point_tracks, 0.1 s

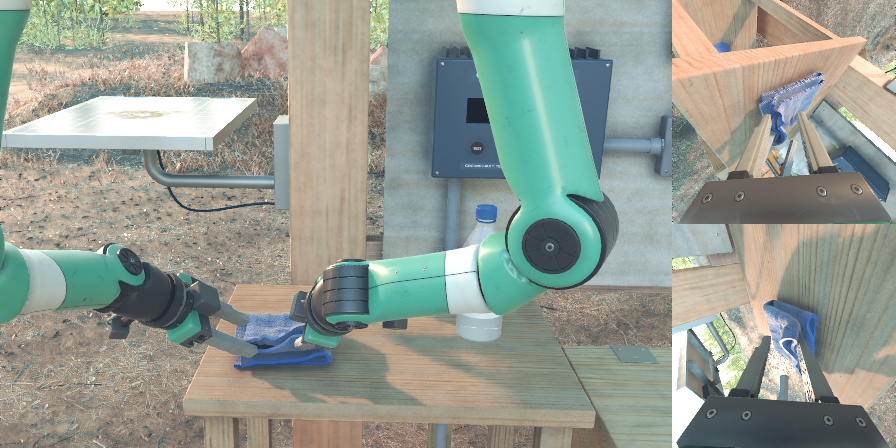R -41 142 1025, -24 27 93, -21 92 -32, 38. L -126 151 1016, 53 37 76, -28 -77 57, 38. Base. Camera 491, 1 -96 -29
0: (324.9, 311.7, 0.914)
1: (309.8, 305.5, 1.035)
2: (300.6, 346.1, 1.016)
10: (183.0, 308.4, 0.925)
11: (238.5, 315.7, 1.033)
12: (247.2, 351.9, 1.000)
base: (0.000, 0.000, 0.000)

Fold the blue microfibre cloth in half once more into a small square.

0: (338.5, 279.2, 0.909)
1: (322.7, 273.4, 1.032)
2: (312.0, 322.0, 1.009)
10: (158.7, 279.8, 0.912)
11: (216.5, 286.3, 1.023)
12: (226.2, 329.7, 0.984)
